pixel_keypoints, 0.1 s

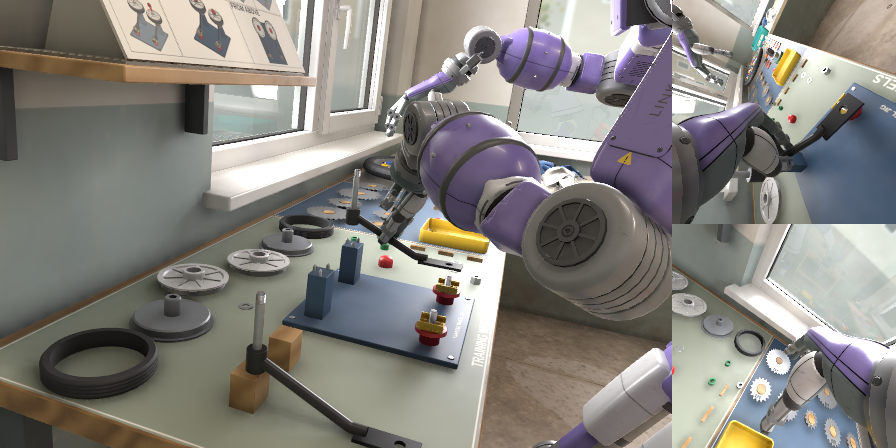R 173 -192 1162, -10 96 27, -94 -18 29, 96, tips 15 -12 123, 21 106 124, 4 106 125, -13 107 122. L 80 17 846, -48 79 38, -33 24 -91, 7, tips 15 -36 124, 23 -57 126, 6 -58 125, -10 -42 56. Base. Camera 349, 10 -96 -27

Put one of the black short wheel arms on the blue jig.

R587280500605371500553360500 L594423533552517537555511529t502481493i498511496m500508497r500500500 B500500500
